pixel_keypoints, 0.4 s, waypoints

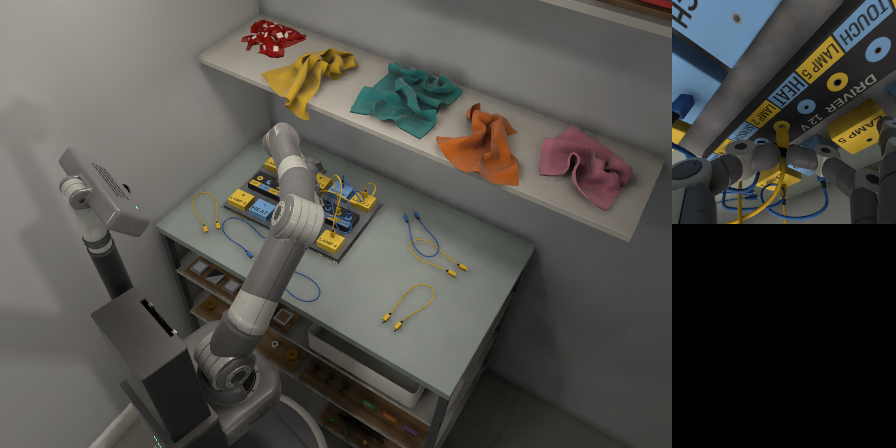R -53 -85 1843, 36 52 77, -16 -78 60, 5, tips 0 -16 158, 30 104 173, 0 12 161, -30 104 172. Base. Camera 1381, 0 -67 -74

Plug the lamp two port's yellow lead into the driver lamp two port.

R468432509484468510483462506t500519487i500500500m500469477r500493504 B500500500
